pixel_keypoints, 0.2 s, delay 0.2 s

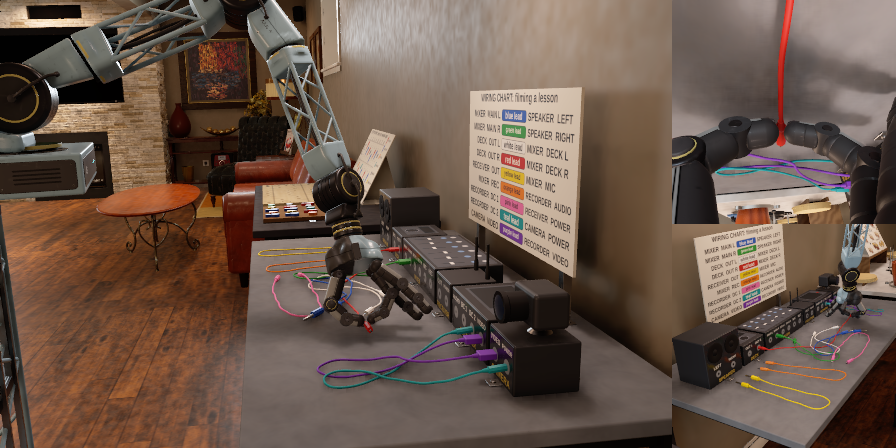R 63 196 1229, 21 95 -22, 97 -18 13, 4, tips 0 -17 159, 30 108 171, 0 10 160, -30 114 165. Camera 469, -3 -98 -20

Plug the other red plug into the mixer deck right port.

R517555499526645500534642499t500510494i500501499m500486492r500487509
